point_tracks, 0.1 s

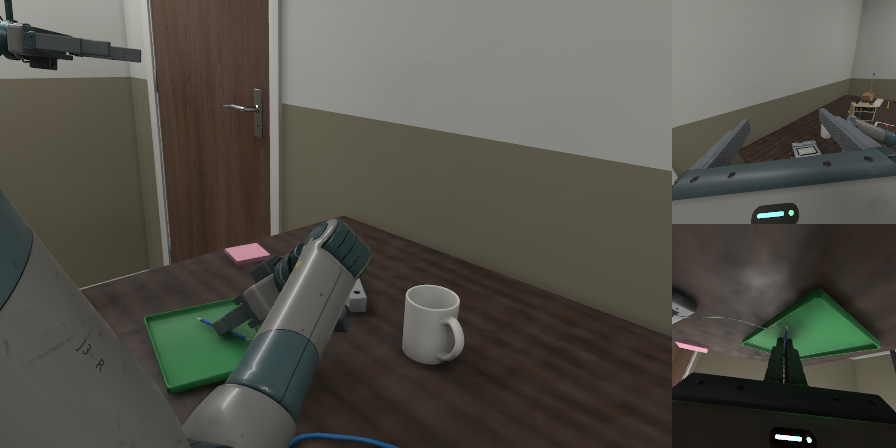R -175 159 784, -68 47 56, -49 28 -83, 3. L -398 -316 914, 99 10 3, 0 24 -97, 128. Camera 444, 4 -94 -34
0: (270.0, 293.9, 0.716)
1: (228.9, 320.2, 0.793)
2: (218.9, 326.9, 0.774)
10: (53.0, 43.9, 0.911)
11: (100.5, 47.3, 0.842)
12: (134.4, 54.7, 0.986)

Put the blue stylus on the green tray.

0: (269.6, 293.7, 0.716)
1: (232.5, 317.4, 0.802)
2: (214.4, 329.5, 0.766)
10: (52.9, 43.9, 0.911)
11: (100.5, 47.4, 0.842)
12: (134.4, 54.6, 0.986)
